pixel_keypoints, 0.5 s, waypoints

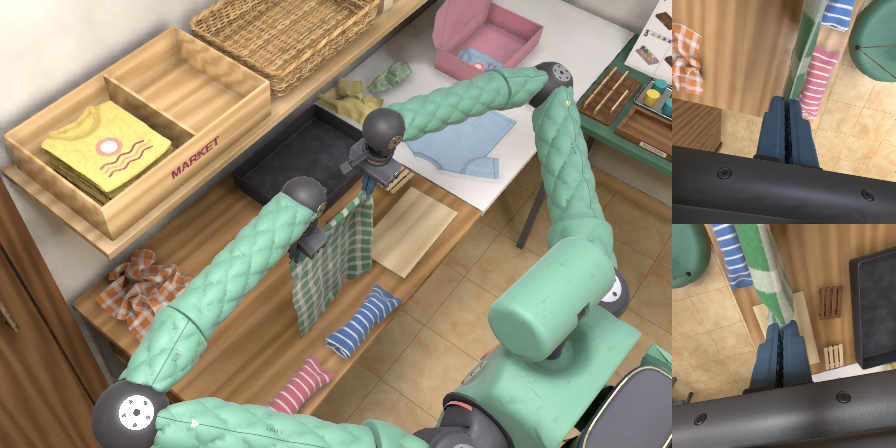R 75 -83 1631, -11 55 83, -76 -58 28, 3. L -85 67 1510, -11 55 83, 76 59 -29, 2. Base. Camera 2474, 4 -61 -80

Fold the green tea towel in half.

R537408509532458509527451508 L462499500461548500456542499 B500500500
